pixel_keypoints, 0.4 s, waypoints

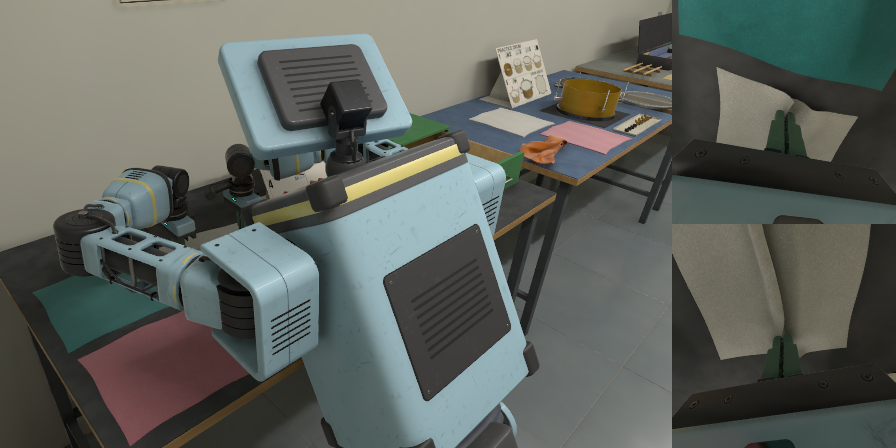R -251 21 1368, -4 87 50, -68 -39 62, 2. L -390 82 1256, -3 86 51, -69 -39 61, 2. Base. Camera 749, 3 -86 -51

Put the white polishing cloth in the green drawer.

R405383440411452441405445445 L334413433339479438344487434 B500500500
